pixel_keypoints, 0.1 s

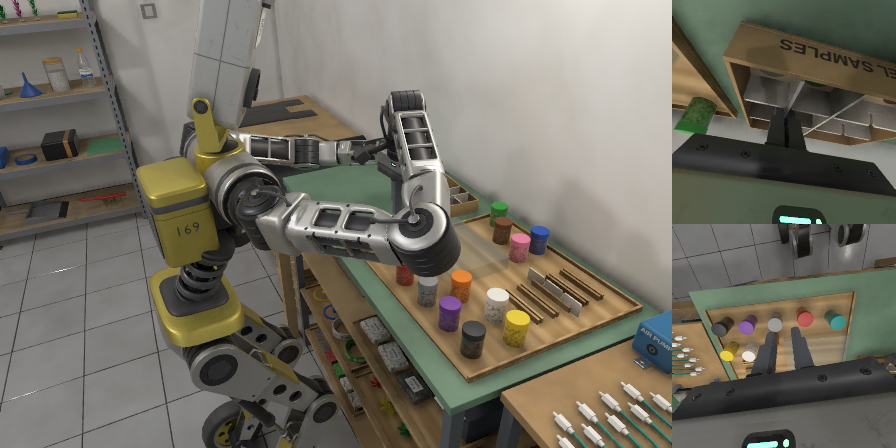R 133 -27 945, 5 86 51, -49 -43 76, 21. L 325 -77 1399, 60 58 55, -30 -47 83, 2. Base. Camera 705, -5 -86 -51

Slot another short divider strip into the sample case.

R566396500 L588423502607460499608463505 B500500500
